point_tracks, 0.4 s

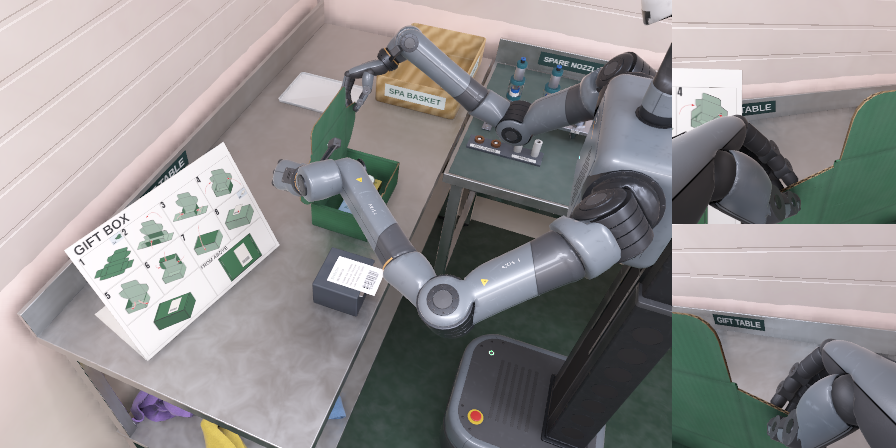R 44 -319 1510, -23 95 20, -92 -28 27, 6, tips 17 36 124, 25 59 124, 6 58 125, -13 56 121. L -80 -107 1315, 24 12 96, 92 28 -26, 4, tips 17 -36 124, 24 -57 125, 6 -57 125, -13 -56 121. Base. Camera 1099, 0 -67 -74
0: (362.2, 59.0, 1.486)
1: (355.9, 105.3, 1.507)
2: (346.9, 103.1, 1.514)
3: (0.017, 0.036, 0.124)
4: (0.025, 0.059, 0.124)
5: (0.006, 0.058, 0.125)
6: (-0.013, 0.056, 0.121)
10: (284.1, 166.3, 1.200)
11: (305.5, 178.6, 1.312)
12: (296.2, 175.9, 1.318)
13: (0.017, -0.036, 0.124)
14: (0.024, -0.057, 0.125)
15: (0.006, -0.057, 0.125)
16: (-0.013, -0.056, 0.121)
base: (0.000, 0.000, 0.000)

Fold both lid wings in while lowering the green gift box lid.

0: (362.2, 59.0, 1.486)
1: (354.9, 105.0, 1.507)
2: (348.0, 103.3, 1.513)
4: (0.024, 0.052, 0.125)
5: (0.006, 0.054, 0.125)
6: (-0.013, 0.054, 0.121)
10: (284.1, 166.2, 1.199)
11: (304.7, 178.3, 1.312)
12: (297.0, 176.1, 1.318)
13: (0.018, -0.043, 0.122)
14: (0.024, -0.052, 0.124)
15: (0.006, -0.052, 0.124)
16: (-0.013, -0.050, 0.121)
